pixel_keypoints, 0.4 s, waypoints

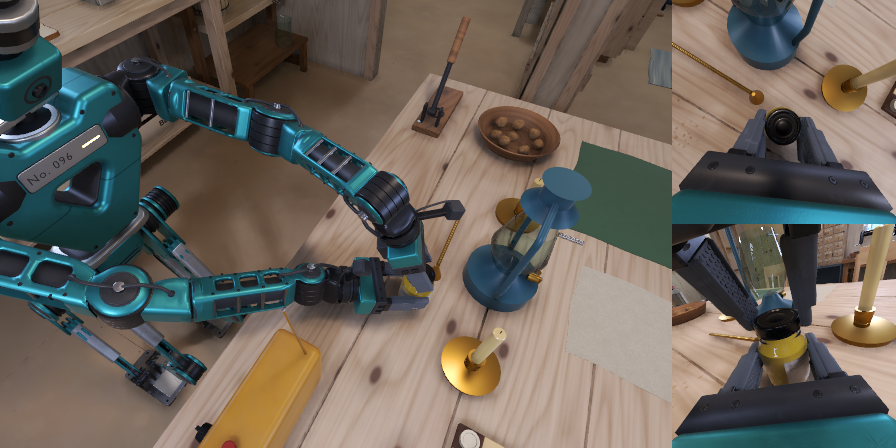R 154 119 729, 98 5 20, 8 78 -62, 59. L 158 86 687, 44 60 67, -10 78 -62, 50. Camera 1445, 3 -62 -78

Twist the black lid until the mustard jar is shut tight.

R519589500575568496582616504 L569492530576589509594553493
